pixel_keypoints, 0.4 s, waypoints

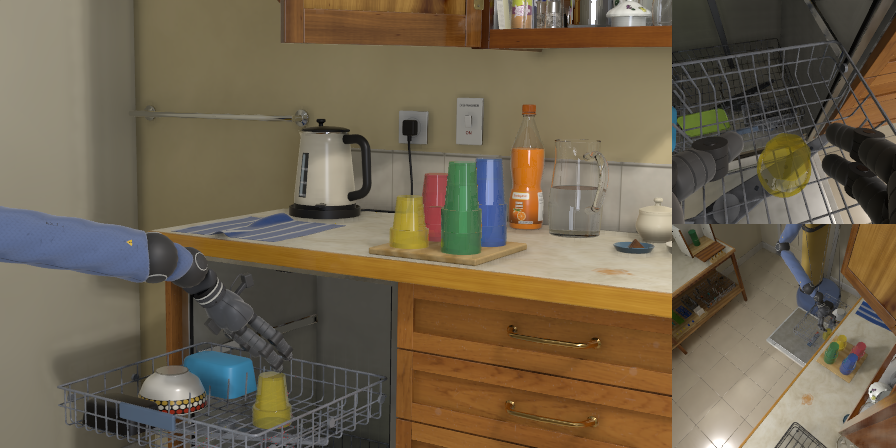R -138 259 2104, 53 68 51, 61 11 -79, 72, tips 0 -48 176, 15 46 178, -15 46 178. Base. Camera 694, 1 -99 -14

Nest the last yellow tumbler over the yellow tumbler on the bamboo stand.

R396653502420703500443716503t500502500i500499500m500499500 B500500500
